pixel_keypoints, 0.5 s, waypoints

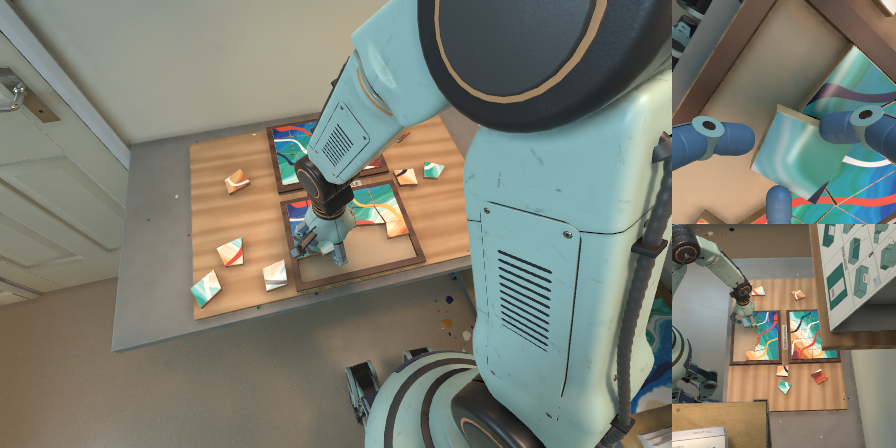R -11 42 683, 0 48 88, -38 -81 45, 49, tips 0 -29 137, 32 14 140, -32 14 139. Base. Camera 685, 0 -49 -87

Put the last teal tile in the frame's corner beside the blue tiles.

R474529479479583485476547479t500500500i490498497m510498497 B500500500
